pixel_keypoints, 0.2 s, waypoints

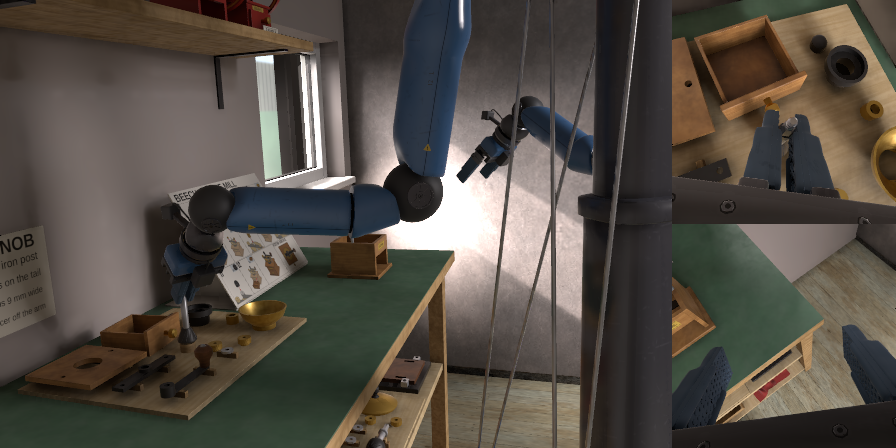R 369 -133 1596, -43 63 65, 74 -16 65, 94. L -276 124 1078, -38 66 65, 77 -16 61, 11. Base. Camera 1219, -6 -98 -18

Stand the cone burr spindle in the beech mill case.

R664377500 L361528498351589495341593501 B500500500
